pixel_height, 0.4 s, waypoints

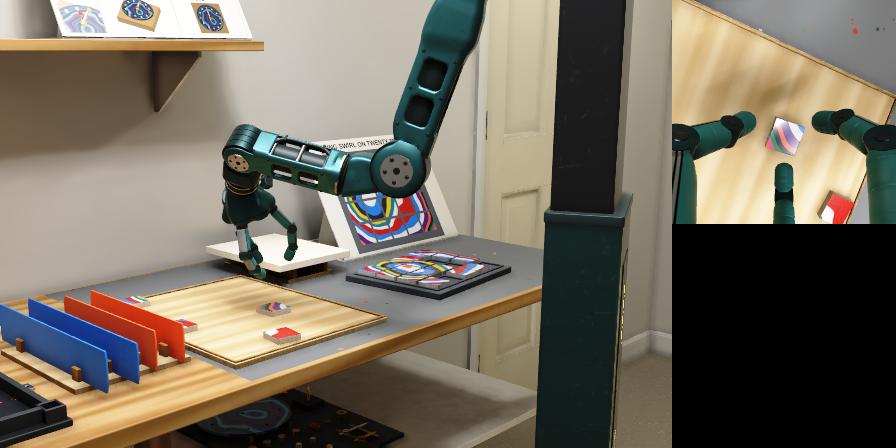R -125 377 1577, 30 93 20, 60 -2 -80, 57, tips 0 -37 152, 32 18 153, -32 18 153. Base. Camera 479, 0 19 98, 100 0 0

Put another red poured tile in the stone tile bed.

R210279086486453492499t500500500i500500500m500500500 B500500500
